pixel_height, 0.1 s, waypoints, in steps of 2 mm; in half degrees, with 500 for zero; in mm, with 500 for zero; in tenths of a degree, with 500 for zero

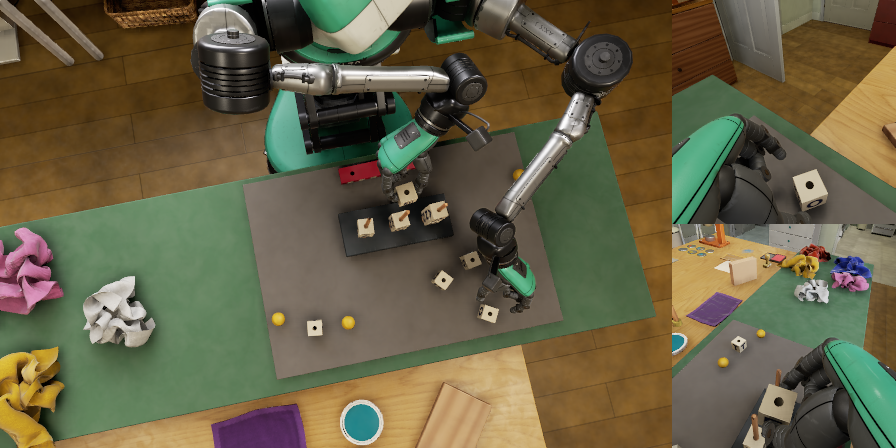R 122 814 169, 15 86 -48, -96 1 -29, 16, tips 16 24 124, 16 65 126, 6 45 63, -10 42 56, -22 41 51. L 344 997 -30, -17 86 -48, -95 -1 33, 39, tips 15 -10 124, 15 -83 126, 6 -44 74, -10 -41 66, -21 -40 59. Base. Camera 1865, 0 99 14, 100 0 0

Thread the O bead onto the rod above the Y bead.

R403184521500503500486t501512497i501489497m500500500r500499501l501499501 L497302434500500500501t500500500i500501500m500500500r500500499l500500500 B500500500
